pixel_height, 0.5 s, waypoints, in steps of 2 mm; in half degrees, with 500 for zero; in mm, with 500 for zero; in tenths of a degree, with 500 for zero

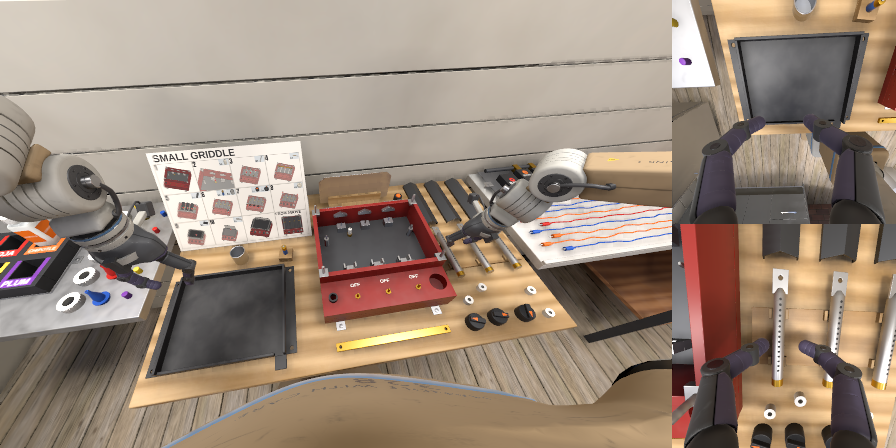R 360 539 376, -4 97 25, 99 0 15, 34, tips 0 -26 146, 0 25 146. L -315 401 187, 0 100 0, 99 0 15, 44, tips 0 31 146, 0 -30 147. Base. Camera 1454, 0 77 64, 100 0 0

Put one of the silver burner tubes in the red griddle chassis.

R447249432500500500501t500500500i500500500 L170281527500500500500t500500500i500499500 B500500500
